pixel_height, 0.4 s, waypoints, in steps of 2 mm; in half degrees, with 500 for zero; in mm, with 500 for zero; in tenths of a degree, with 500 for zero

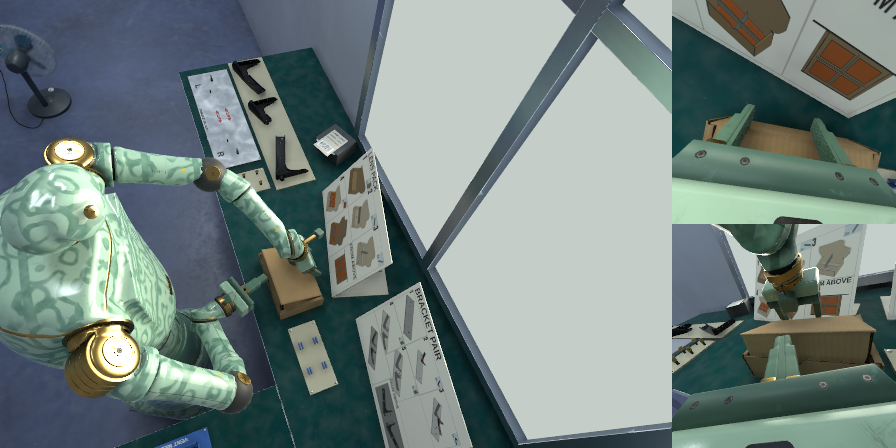R -113 1270 512, 73 10 67, 68 1 -74, 0. L 42 1320 598, 39 91 15, 38 0 -93, 79. Base. Camera 2177, 8 87 49, 100 -9 0

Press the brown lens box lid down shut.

R268272471479494521501 L311262427500500500501 B500500500
